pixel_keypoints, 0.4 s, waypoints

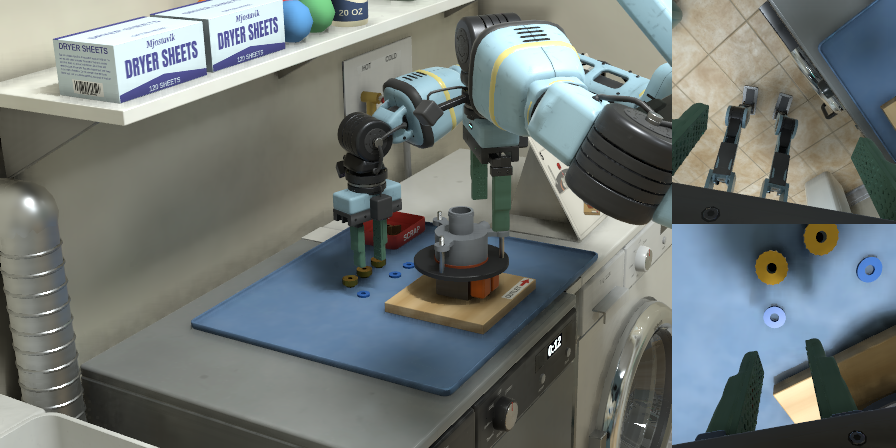R 57 53 1880, 5 94 35, 77 -26 58, 34. L 196 -24 1427, 4 94 35, -10 -35 93, 110. Base. Camera 794, -5 -94 -35

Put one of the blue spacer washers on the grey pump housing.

R524496514514601514538587514 L652334500 B500500500
